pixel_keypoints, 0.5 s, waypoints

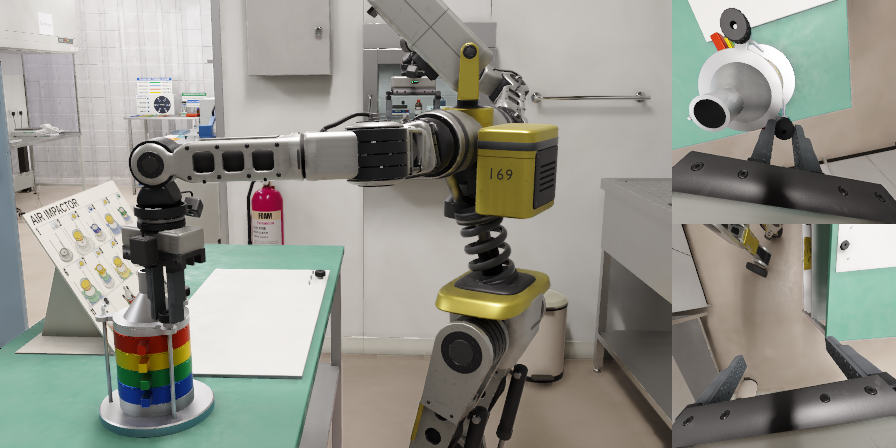R 201 -264 1803, 1 98 21, -100 2 -7, 110. L -234 121 952, 1 98 21, 85 10 -52, 24. Base. Camera 496, -1 -98 -21

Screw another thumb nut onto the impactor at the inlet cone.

R576279500 L325504501330640483333619519 B500500500
